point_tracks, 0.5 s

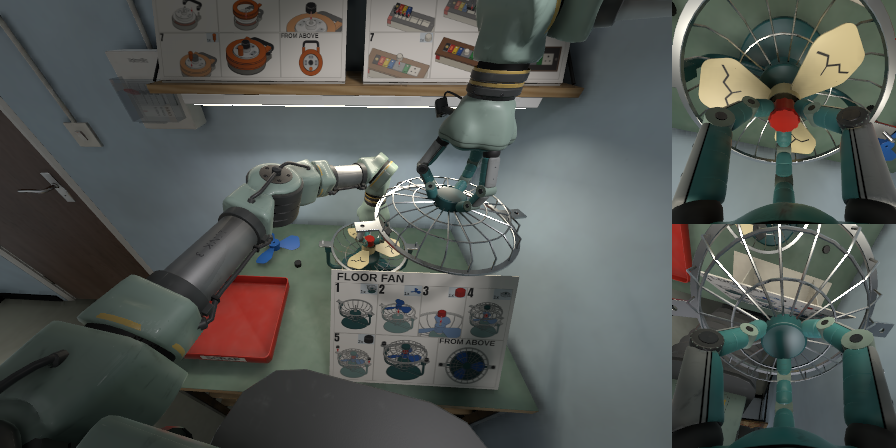R 196 -50 381, 1 76 66, 96 18 -22, 41, tips 0 -28 146, 25 14 145, -25 14 146. L 107 49 713, 0 76 66, -71 46 -53, 25, tips 0 21 145, 18 -10 145, -18 -10 145. Base. Head 13 41. Camera 1542, 0 -75 -66
0: (479.8, 118.6, 0.302)
1: (431.6, 190.8, 0.387)
2: (469.9, 196.3, 0.374)
3: (0.000, -0.028, 0.146)
4: (0.025, 0.014, 0.145)
5: (-0.025, 0.014, 0.146)
10: (372.8, 208.5, 0.635)
11: (364.1, 242.1, 0.701)
12: (373.2, 235.1, 0.725)
13: (0.000, 0.021, 0.145)
14: (0.018, -0.010, 0.145)
15: (-0.018, -0.010, 0.145)
base: (0.000, 0.000, 0.000)
head: (0.223, 0.711)

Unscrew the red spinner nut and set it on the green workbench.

0: (480.2, 118.1, 0.301)
1: (436.3, 191.3, 0.385)
2: (465.3, 195.4, 0.375)
3: (0.000, -0.001, 0.133)
4: (-0.010, -0.006, 0.123)
5: (0.010, -0.007, 0.122)
10: (373.0, 207.7, 0.633)
11: (363.6, 242.5, 0.696)
12: (374.1, 233.5, 0.727)
13: (0.000, 0.027, 0.146)
14: (0.023, -0.013, 0.145)
15: (-0.023, -0.013, 0.145)
head: (0.221, 0.710)
